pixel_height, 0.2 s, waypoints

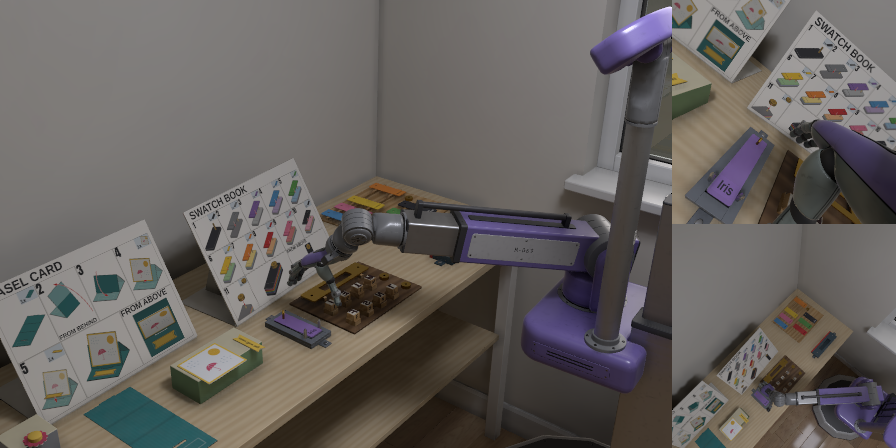R -55 1046 1730, -2 100 -5, -78 1 62, 93, tips 15 -25 115, 21 117 111, 3 119 114, -13 119 111, -29 114 89. Base. Camera 1135, 0 45 90, 100 0 0

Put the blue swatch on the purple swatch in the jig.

R331282095501499499500t500500500i500500500m500499501r500500500l500500500 B500500500
